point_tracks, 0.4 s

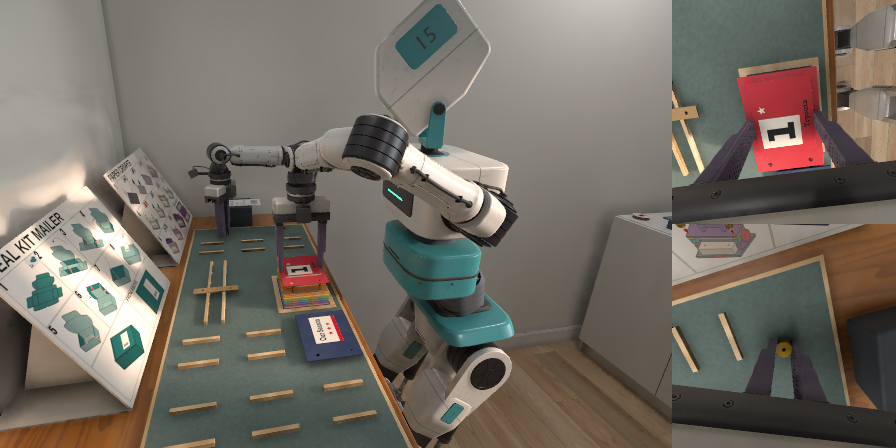R -369 26 1287, -3 94 35, 18 -34 93, 21. L -86 98 954, -3 94 35, 97 -6 24, 84. Base. Camera 505, 3 -94 -35
0: (220.5, 195.9, 1.246)
1: (220.3, 233.1, 1.268)
2: (225.7, 228.8, 1.306)
10: (300.0, 216.8, 0.912)
11: (320.8, 261.4, 0.966)
12: (278.6, 264.8, 0.941)
base: (0.000, 0.000, 0.000)

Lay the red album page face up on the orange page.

0: (220.5, 195.9, 1.246)
1: (220.9, 232.6, 1.272)
2: (225.3, 229.1, 1.302)
10: (300.1, 219.5, 0.913)
11: (319.7, 264.1, 0.966)
12: (279.9, 267.3, 0.942)
